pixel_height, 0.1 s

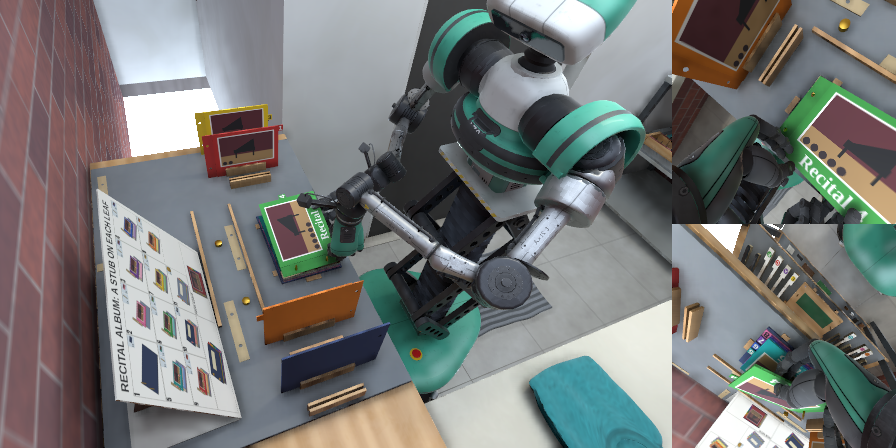R 34 791 761, -92 8 -39, 4 99 11, 4, tips 15 38 125, 25 55 125, 7 57 125, -10 43 56, -22 41 51. L 80 794 658, -8 77 63, -9 -64 76, 9, tips 15 -35 124, 23 -59 126, 6 -59 125, -10 -41 66, -21 -39 60. Base. Camera 868, 8 74 67, 99 -11 0

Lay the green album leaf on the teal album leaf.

R316208065508503472506t501497500i500502500m500504499r500500500l501500500 L333240073500500500501t500500500i500500500m500500500r500500500l500500500 B500500500
